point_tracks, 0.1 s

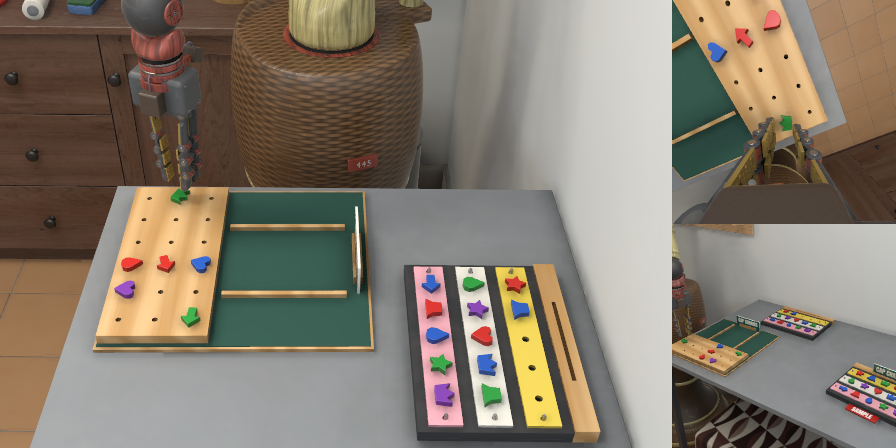R -248 -84 1336, 1 77 64, -93 -24 29, 28. Base. Camera 871, 1 -77 -64
0: (167.0, 103.9, 1.259)
1: (190.6, 172.7, 1.329)
2: (164.0, 166.0, 1.343)
base: (0.000, 0.000, 0.000)

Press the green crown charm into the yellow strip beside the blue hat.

0: (165.2, 113.2, 1.270)
1: (188.1, 180.9, 1.341)
2: (161.7, 174.0, 1.355)
